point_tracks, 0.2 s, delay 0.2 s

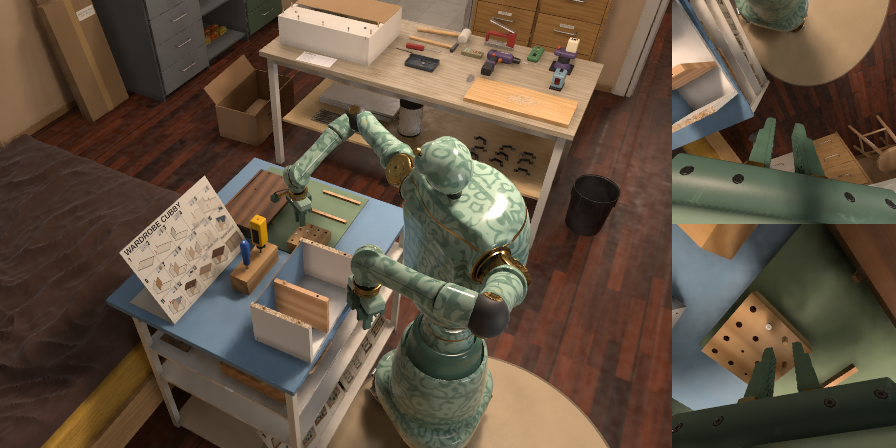R -130 -12 2148, 2 73 68, -52 -57 63, 22. L 70 243 1497, -2 74 67, 42 62 -66, 22. Base. Camera 1562, 0 -72 -69
0: (297.2, 194.5, 2.066)
1: (302.0, 223.1, 2.134)
2: (296.4, 216.5, 2.161)
10: (365.4, 287.7, 1.416)
11: (366.7, 325.4, 1.483)
12: (359.2, 313.4, 1.511)
base: (0.000, 0.000, 0.000)

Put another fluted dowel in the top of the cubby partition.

0: (297.6, 195.7, 2.070)
1: (302.3, 224.3, 2.139)
2: (296.6, 217.6, 2.165)
10: (365.4, 287.9, 1.416)
11: (366.7, 325.5, 1.483)
12: (359.1, 313.5, 1.511)
